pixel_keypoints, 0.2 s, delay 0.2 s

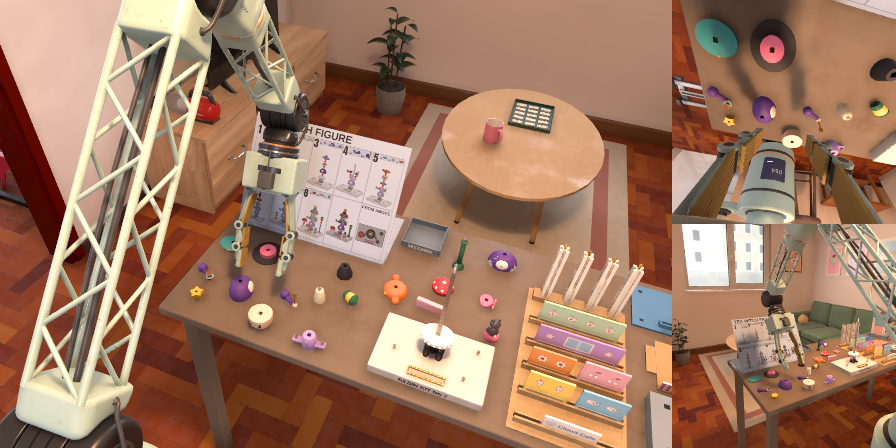R -168 83 1179, -17 97 16, 96 20 -20, 84. Camera 956, 3 -75 -66

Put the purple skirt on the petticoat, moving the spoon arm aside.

R406473534383546528427550544
